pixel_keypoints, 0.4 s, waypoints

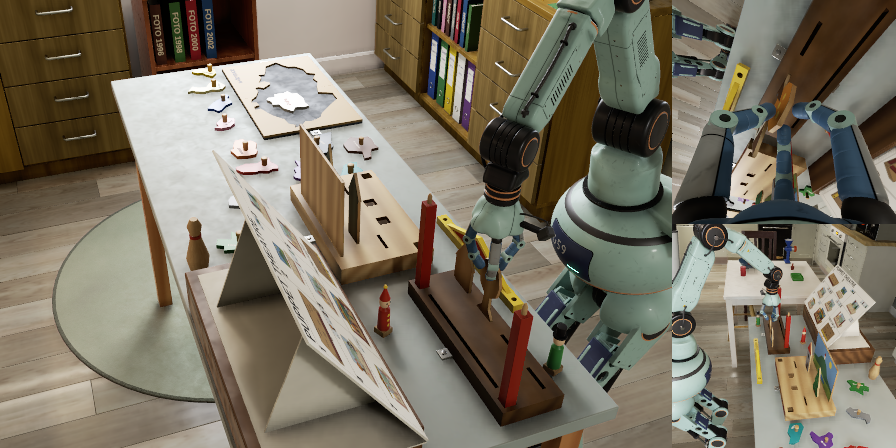R 278 76 1413, -1 81 58, -94 20 -29, 23, tips 0 -20 146, 17 10 146, -17 10 146. Base. Camera 1878, 1 -82 -58

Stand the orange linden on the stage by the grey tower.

R661492508660570506645575509t500506500i494497500m506497500 B500500500
